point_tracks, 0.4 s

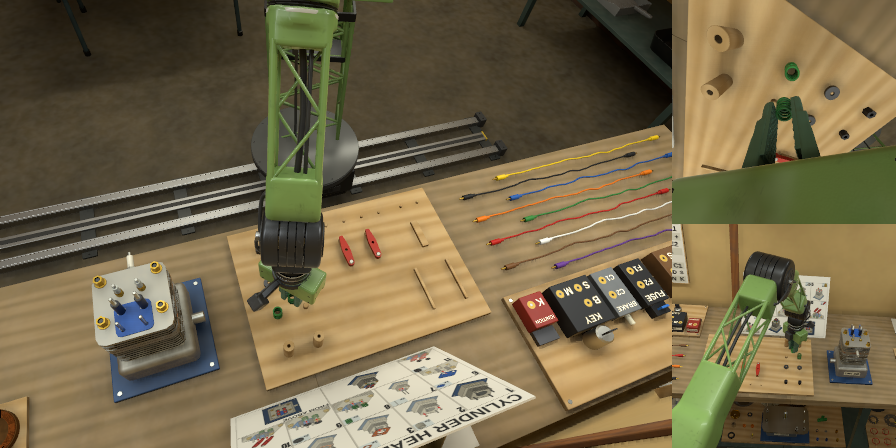R -87 149 844, -9 53 84, -88 -44 19, 18. Base. Camera 864, 9 -53 -85
0: (291.4, 272.0, 0.743)
1: (299.6, 302.7, 0.841)
2: (283.0, 293.5, 0.848)
base: (0.000, 0.000, 0.000)

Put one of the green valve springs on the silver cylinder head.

0: (243.4, 257.8, 0.671)
1: (254.3, 290.7, 0.770)
2: (245.0, 285.5, 0.774)
